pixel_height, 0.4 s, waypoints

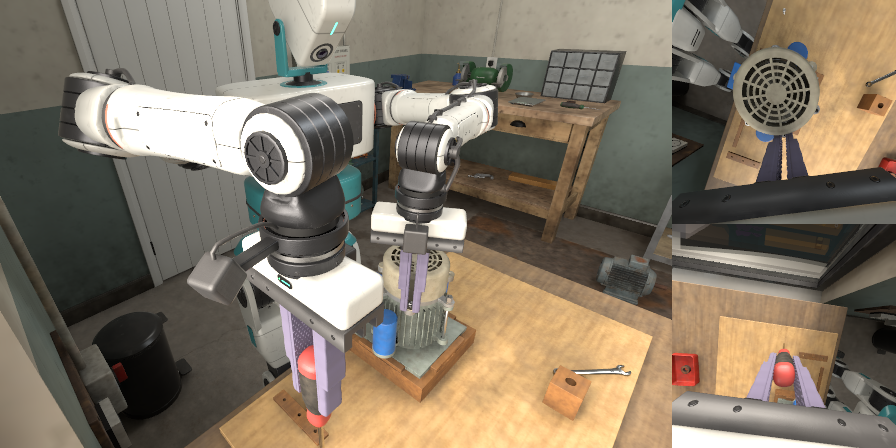R -28 337 255, 0 100 0, -71 0 71, 28. L 111 410 469, 0 100 0, 97 0 -26, 8. Base. Camera 597, -1 49 87, 100 2 0

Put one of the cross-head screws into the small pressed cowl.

R316386260500500500472 L410299189501499500515 B500500500
